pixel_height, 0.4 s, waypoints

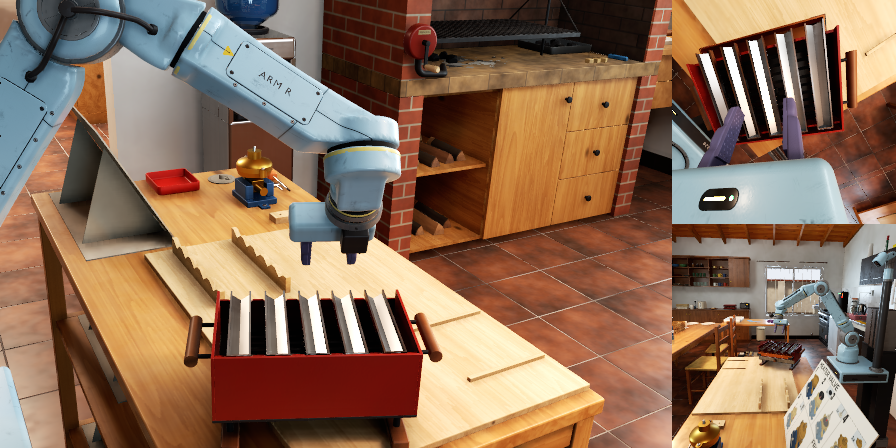R 32 407 876, -3 88 48, 99 -2 10, 48. Base. Camera 657, 2 38 92, 100 -4 0

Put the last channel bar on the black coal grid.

R342252253500500501524 B500500500
